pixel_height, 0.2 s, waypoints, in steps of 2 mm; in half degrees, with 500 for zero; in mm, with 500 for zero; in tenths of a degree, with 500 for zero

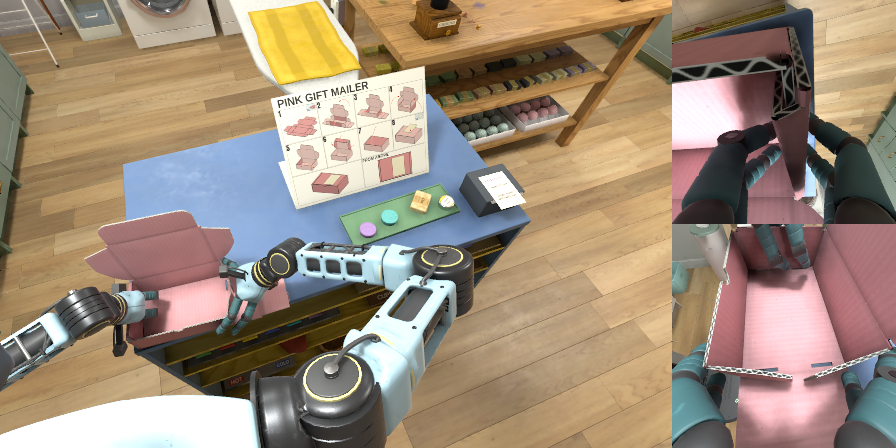R -238 795 323, -70 70 -12, -18 -1 98, 112, tips 18 -76 124, 19 94 113, -19 72 127, -19 -73 126. L -427 802 310, -6 91 42, -99 0 -14, 4, tips 25 20 130, 19 0 126, -19 -11 131, -19 25 135. Base. Camera 1627, 2 83 56, 100 -2 0

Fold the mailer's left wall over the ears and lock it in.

R225299416500499500500t500501500i500495504m500500499r500500500 L144305411500501499496t500490497i500513493m500500500r500484496 B500500500
